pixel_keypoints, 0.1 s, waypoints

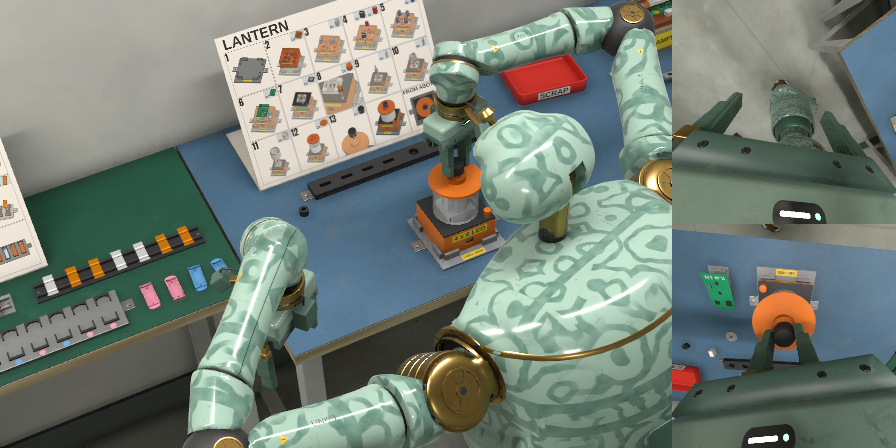R 206 -104 1930, 8 71 70, -74 51 -44, 29. L -66 180 1605, 7 70 71, 46 -65 60, 110. Base. Camera 1471, -7 -71 -71

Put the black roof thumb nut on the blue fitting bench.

R618324498626397498609414499 L445602501476637500431734500 B500501500
